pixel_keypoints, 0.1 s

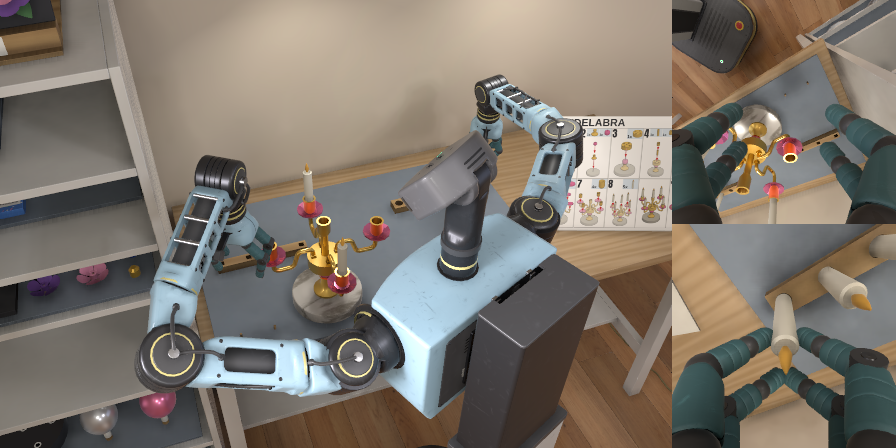R 404 -193 1902, 5 65 76, -98 -13 17, 14, tips 19 -14 130, 19 16 131, -19 6 127, -19 -6 127. L -177 69 1295, 5 66 75, -97 -14 19, 65, tips 18 40 131, 19 -41 131, -19 -40 131, -19 40 131. Base. Camera 1285, -3 -73 -68

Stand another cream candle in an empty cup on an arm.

R646329476644380478637379476t500513495i500482492m500492495r500509496 L395490500384548500428559499t500500500i500499500m500500500r500500500 B500500500
